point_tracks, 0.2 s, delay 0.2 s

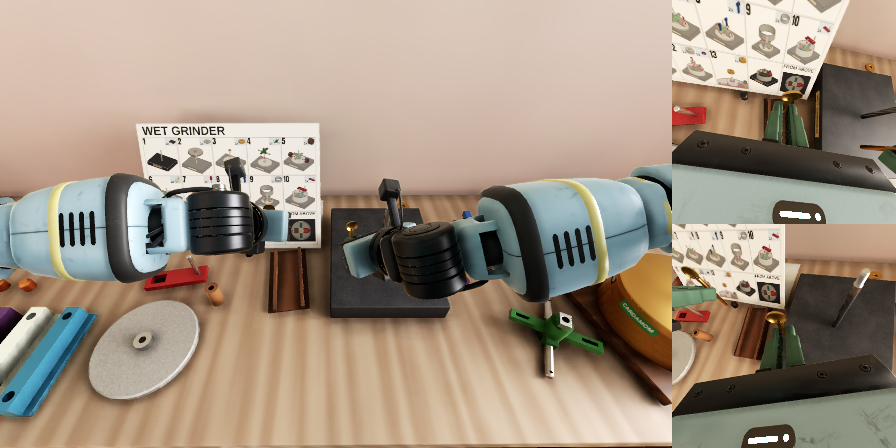R 33 33 518, -34 -3 94, 90 -30 31, 6. L -127 3 548, 5 2 100, 100 5 -5, 6. Base. Head 0 44. Camera 555, 0 -72 -69
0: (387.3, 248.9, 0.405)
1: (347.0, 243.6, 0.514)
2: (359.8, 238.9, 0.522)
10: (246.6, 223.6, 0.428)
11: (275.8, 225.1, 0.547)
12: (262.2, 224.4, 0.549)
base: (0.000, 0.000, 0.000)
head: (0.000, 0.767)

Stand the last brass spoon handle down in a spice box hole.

0: (387.7, 248.8, 0.405)
1: (348.9, 243.0, 0.515)
2: (358.6, 239.4, 0.521)
10: (247.1, 223.3, 0.429)
11: (274.5, 224.8, 0.548)
12: (264.1, 224.3, 0.549)
base: (-0.008, -0.036, -0.002)
